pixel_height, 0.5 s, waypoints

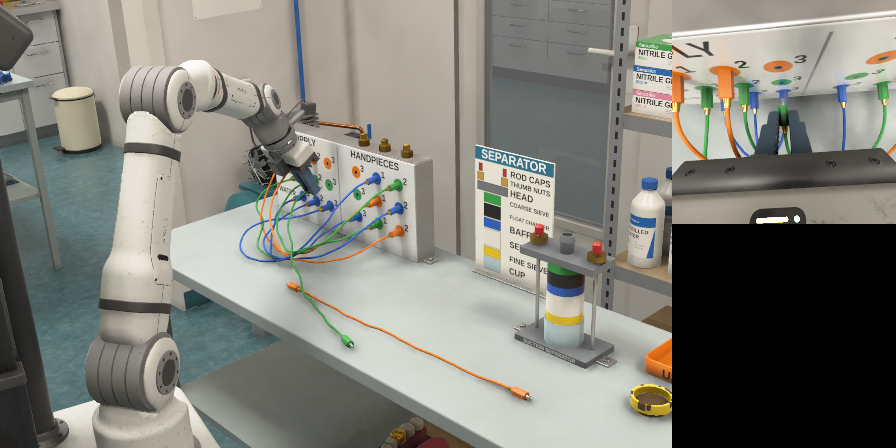R -88 611 1741, 37 87 32, 65 0 -76, 11. Base. Camera 722, -2 37 93, 100 6 0

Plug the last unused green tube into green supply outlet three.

R324181112501500497489 B500500500
